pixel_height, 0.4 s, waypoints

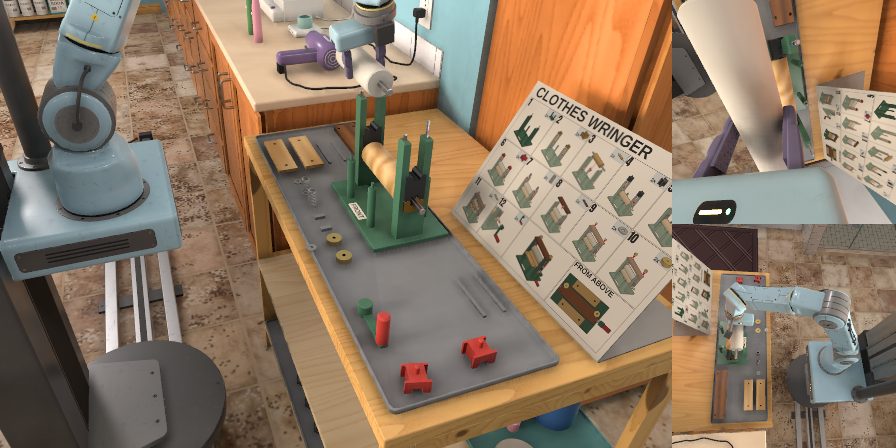R 76 337 964, 10 96 26, 93 -18 32, 49. Base. Camera 644, 0 58 81, 100 -1 0

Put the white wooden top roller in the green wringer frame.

R406085275502500492492 B500500500
